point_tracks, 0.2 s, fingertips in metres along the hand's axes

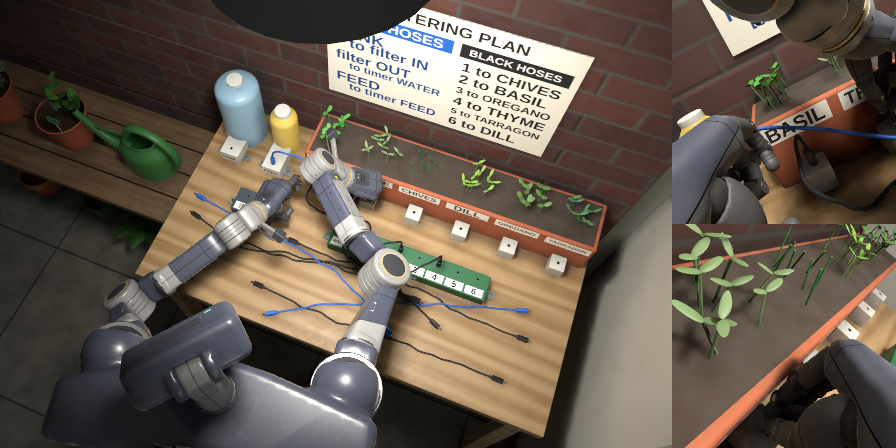R 84 -93 1630, 6 27 96, 100 0 -7, 0, tips 16 41 125, 24 50 125, 6 45 122, -9 41 61, -21 40 56. L -104 -62 1594, 41 11 90, -33 94 4, 27, tips 16 -18 107, 16 -75 108, 7 -44 74, -9 -40 66, -21 -39 59. Base. Camera 2372, -2 -42 -91
0: (366.3, 172.3, 1.515)
1: (363.1, 188.0, 1.631)
2: (370.7, 188.0, 1.630)
3 thumb: (0.016, 0.041, 0.125)
4 index: (0.024, 0.050, 0.125)
5 middle: (0.006, 0.045, 0.122)
6 ring: (-0.009, 0.041, 0.061)
7 little: (-0.021, 0.040, 0.056)
10: (271.4, 191.8, 1.486)
11: (291.9, 207.5, 1.595)
12: (297.8, 190.6, 1.594)
13 thumb: (0.016, -0.018, 0.107)
14 index: (0.016, -0.075, 0.108)
15 middle: (0.007, -0.044, 0.074)
16 ring: (-0.009, -0.040, 0.066)
17 little: (-0.021, -0.039, 0.059)
base: (0.000, 0.000, 0.000)

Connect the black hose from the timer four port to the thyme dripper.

0: (367.0, 174.2, 1.524)
1: (363.7, 190.1, 1.640)
2: (371.2, 190.1, 1.638)
3 thumb: (0.015, 0.045, 0.124)
4 index: (0.023, 0.049, 0.124)
5 middle: (0.006, 0.048, 0.124)
6 ring: (-0.010, 0.041, 0.062)
10: (271.8, 191.5, 1.487)
11: (292.2, 207.2, 1.596)
12: (298.0, 190.5, 1.595)
14 index: (0.016, -0.076, 0.108)
